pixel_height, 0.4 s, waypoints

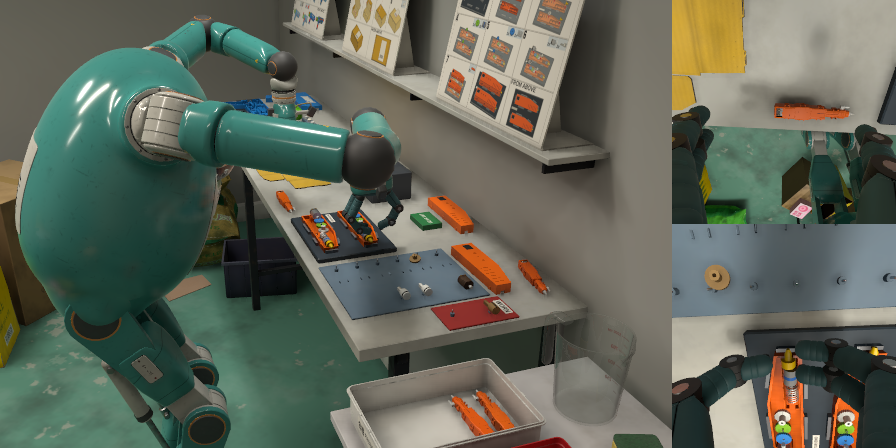R 72 609 1381, 5 100 2, -96 6 -29, 18, tips 0 -18 129, 12 17 131, -12 17 130. L -137 555 1727, -1 100 0, 30 0 -95, 126, tips 0 75 145, 12 -74 147, -12 -74 147. Base. Camera 661, -1 39 92, 100 2 0

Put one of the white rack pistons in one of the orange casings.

R398267044500501495500t500500500i500500500m500500500 L285157106500500500500
